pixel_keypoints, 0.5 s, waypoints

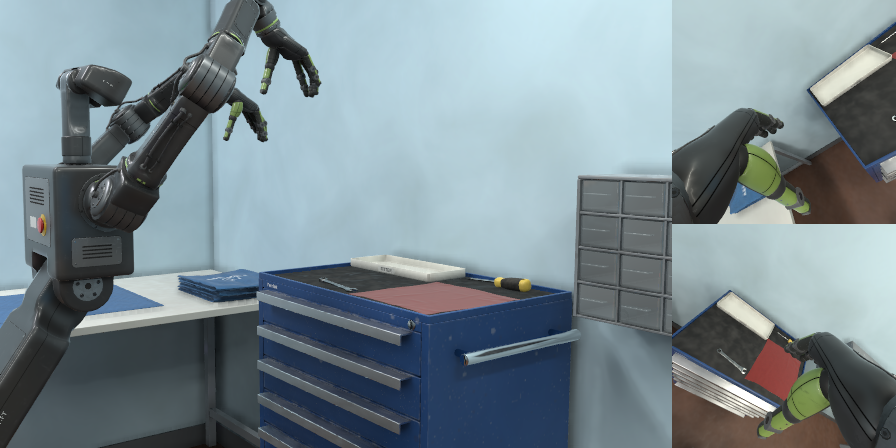R -112 -302 1712, 0 100 10, 81 -5 58, 96, tips 15 -12 123, 21 106 124, 4 106 125, -13 107 122, -28 104 102. L -250 -241 2090, 0 100 10, -81 5 -58, 96, tips 15 12 123, 21 -106 124, 4 -106 125, -13 -107 122, -28 -104 102. Base. Camera 343, 0 -100 -10

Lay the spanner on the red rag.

R449218499427298499470301499 L408302499390368500426368500 B551508500
